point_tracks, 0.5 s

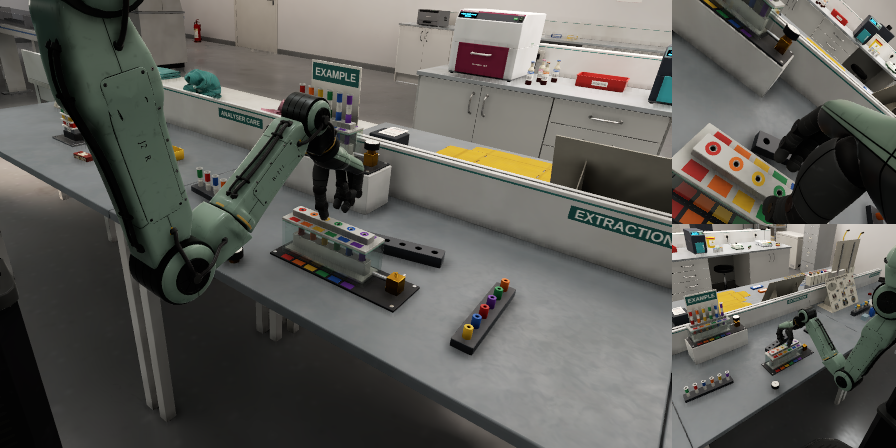R -7 -36 1042, -5 89 45, 60 -33 73, 41, tips 19 26 148, 31 86 149, 8 87 150, -13 48 79. Base. Camera 587, 5 -89 -45
0: (334.9, 154.4, 0.987)
1: (323.3, 210.8, 1.019)
2: (340.2, 202.3, 1.064)
3: (0.019, 0.026, 0.148)
4: (0.031, 0.086, 0.149)
5: (0.008, 0.087, 0.150)
6: (-0.013, 0.048, 0.079)
base: (0.000, 0.000, 0.000)

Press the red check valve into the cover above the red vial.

0: (344.3, 151.1, 0.972)
1: (332.5, 207.5, 1.008)
2: (348.8, 200.9, 1.044)
3: (0.019, 0.030, 0.148)
4: (0.031, 0.080, 0.149)
5: (0.008, 0.083, 0.150)
